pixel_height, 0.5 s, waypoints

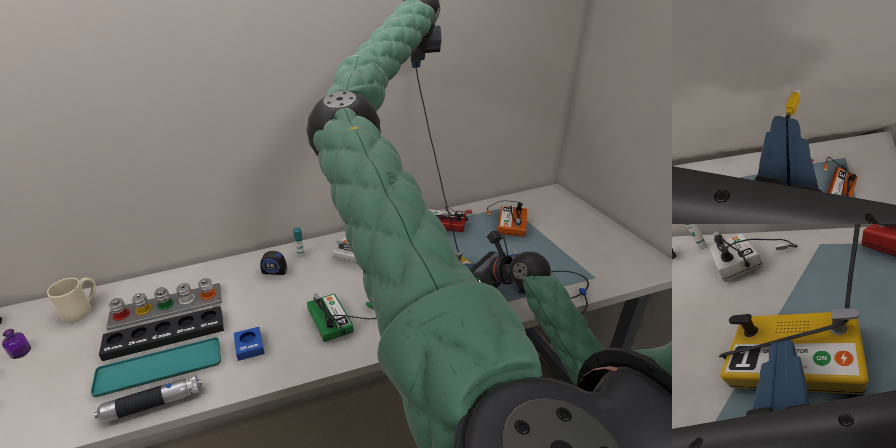R 260 801 984, -63 44 64, 71 0 71, 0. L 190 334 1301, 6 72 69, 100 -1 -7, 0. Camera 845, -4 54 84, 100 8 0

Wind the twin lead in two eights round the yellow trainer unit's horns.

R456271036498500498501 L419056553495500500499
